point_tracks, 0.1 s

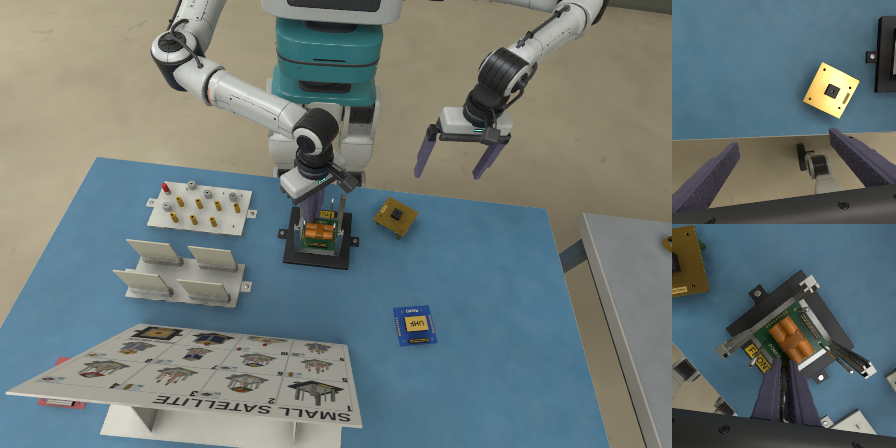R -56 -23 820, -9 51 86, -76 52 -39, 10. L 255 -120 813, -8 51 86, -100 -2 -8, 128. Base. Camera 1603, 8 -51 -86
0: (312.5, 181.1, 0.717)
1: (316.0, 209.6, 0.826)
2: (305.6, 216.3, 0.814)
10: (468.2, 132.3, 0.710)
11: (415.2, 169.4, 0.806)
12: (478.2, 171.6, 0.819)
base: (0.000, 0.000, 0.000)

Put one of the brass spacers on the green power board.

0: (312.5, 181.1, 0.717)
1: (318.5, 207.9, 0.829)
2: (303.0, 217.9, 0.811)
10: (468.0, 132.2, 0.710)
11: (415.1, 169.4, 0.806)
12: (478.1, 171.5, 0.819)
